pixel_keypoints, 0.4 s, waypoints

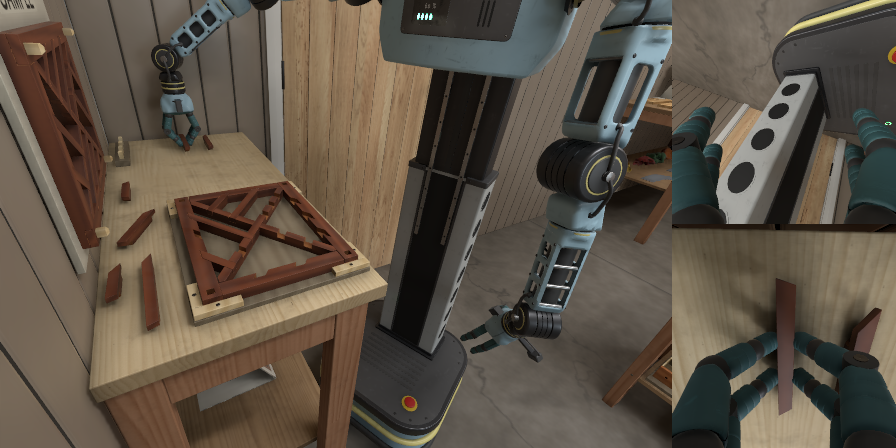R -455 -251 983, -6 85 52, 86 -22 45, 9, tips 19 -11 131, 19 14 131, -19 14 131, -19 -11 131. L 398 274 859, 1 37 93, -83 52 -21, 112, tips 19 66 131, 19 -66 131, -19 -66 131, -19 66 131. Base. Camera 1220, 6 -85 -52

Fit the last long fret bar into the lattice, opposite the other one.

R338295485343361488350360484t500510496i500484493m500485493r500514493 L672649500632677500668633500t500500500r500500500 B500500500
